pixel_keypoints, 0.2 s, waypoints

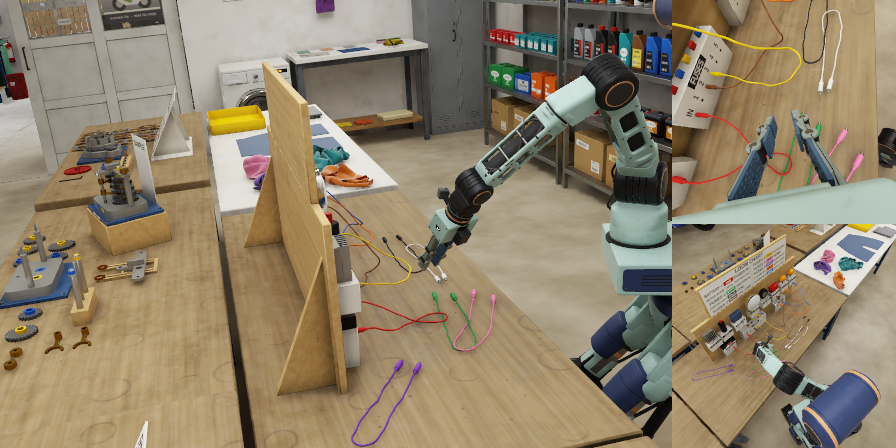R 239 92 1797, -25 62 74, 83 -26 50, 28. Base. Camera 855, -10 -93 -34

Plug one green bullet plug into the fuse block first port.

R614513501593558505608551502 B500500500
